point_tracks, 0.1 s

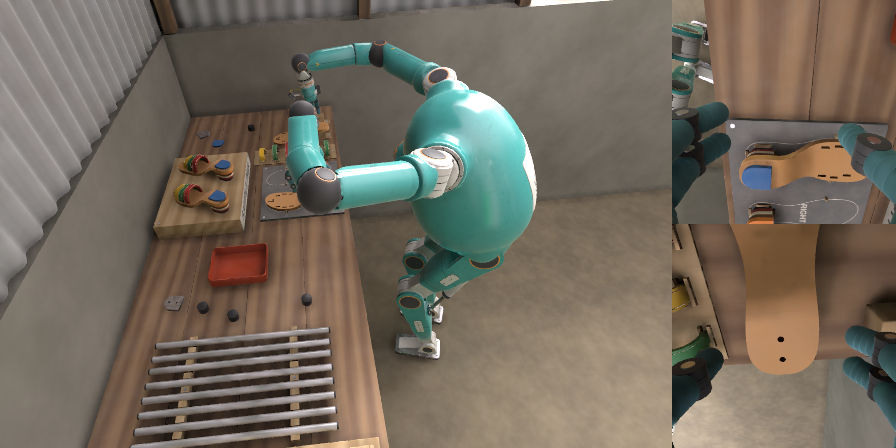R -82 -442 1667, 21 68 70, -8 -70 71, 82, tips 0 -50 145, 12 48 147, -12 48 146. L -74 -109 1182, 5 71 70, -100 9 -1, 73, tips 0 46 145, 12 -44 146, -12 -44 146. Base. Camera 956, -4 -71 -71
0: (307.8, 90.2, 1.583)
1: (315.7, 123.0, 1.632)
2: (314.7, 110.4, 1.703)
3: (0.000, -0.050, 0.145)
4: (0.012, 0.048, 0.147)
5: (-0.012, 0.048, 0.146)
10: (305.7, 151.8, 1.097)
11: (294.1, 187.2, 1.181)
12: (325.6, 184.5, 1.182)
13: (0.000, 0.046, 0.145)
14: (0.012, -0.044, 0.146)
15: (-0.012, -0.044, 0.146)
base: (0.000, 0.000, 0.000)

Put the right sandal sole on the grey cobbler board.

0: (307.7, 91.9, 1.588)
1: (315.6, 124.2, 1.638)
2: (314.7, 112.3, 1.706)
3: (0.000, -0.044, 0.145)
4: (0.012, 0.044, 0.147)
5: (-0.012, 0.043, 0.146)
10: (305.6, 151.9, 1.098)
11: (294.2, 187.3, 1.181)
12: (325.6, 184.5, 1.183)
13: (0.000, 0.046, 0.146)
15: (-0.012, -0.044, 0.147)
